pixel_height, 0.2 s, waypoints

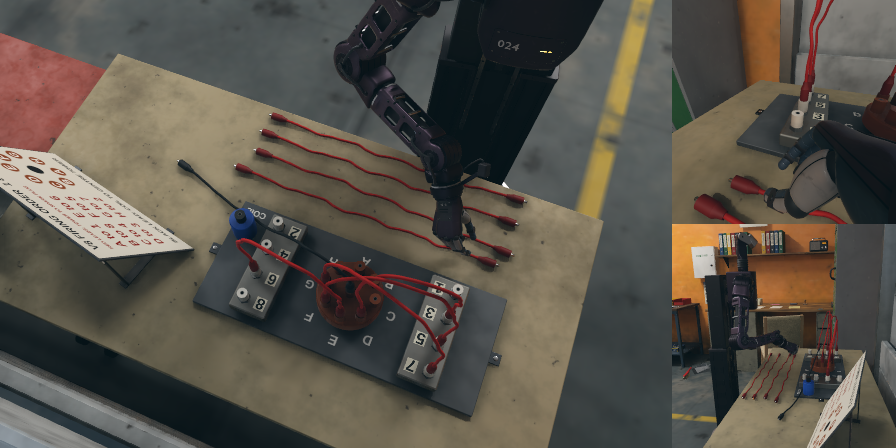R 269 1122 466, 56 79 -25, -40 0 -92, 13, tips 12 21 104, 12 58 106, 5 36 62, -8 33 55, -18 33 49. Base. Camera 1178, 0 91 41, 100 1 0

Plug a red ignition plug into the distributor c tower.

R479251042499500501503t500498500i500500500m500500500l501500500 B500500500
